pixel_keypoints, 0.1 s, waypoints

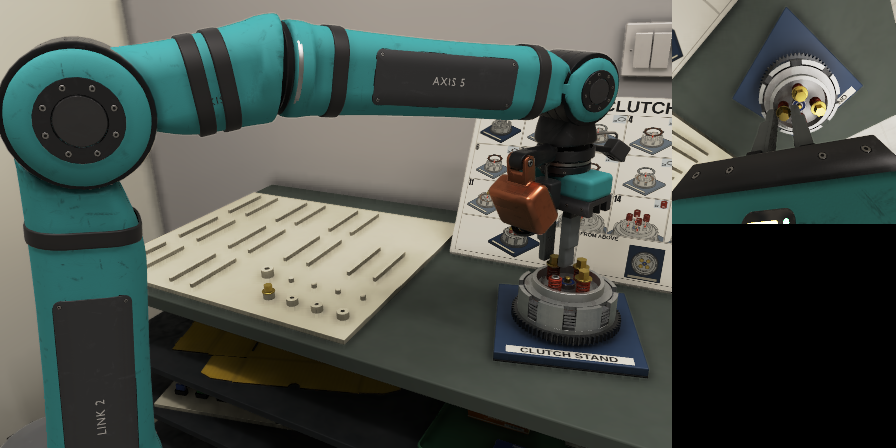R 299 40 785, 6 93 37, 56 28 -78, 20. Camera 1312, -6 -93 -37

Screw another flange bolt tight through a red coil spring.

R724417500701540492732547509
